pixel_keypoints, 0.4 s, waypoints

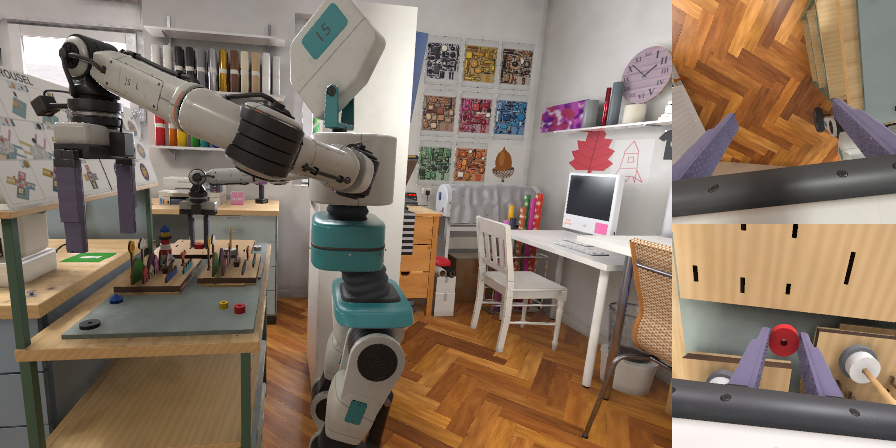R -528 78 1422, -4 98 17, 99 2 11, 38. L -365 16 583, -4 98 17, -4 -17 98, 128. Base. Camera 416, 4 -98 -17

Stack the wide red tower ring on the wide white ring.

R390444477384491481395492473 L265399500 B500500500
